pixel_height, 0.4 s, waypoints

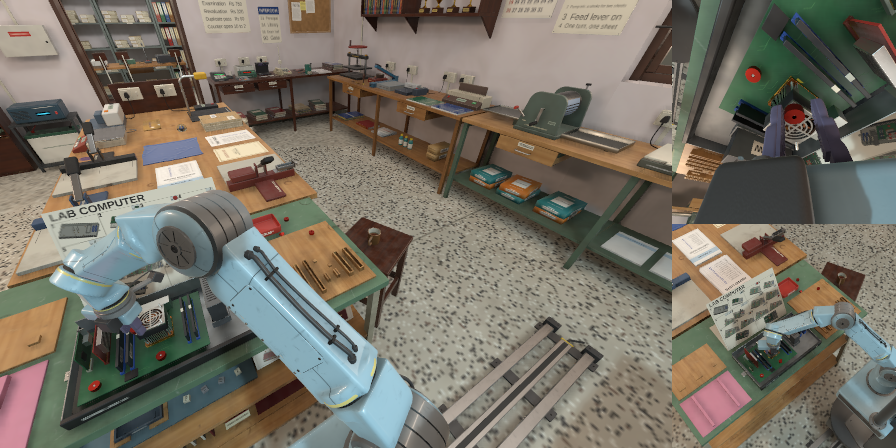R -458 569 333, 2 100 0, -99 2 15, 27. Base. Camera 667, 0 62 79, 100 0 0

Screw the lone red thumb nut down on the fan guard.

R138327099500501503500 B500500500
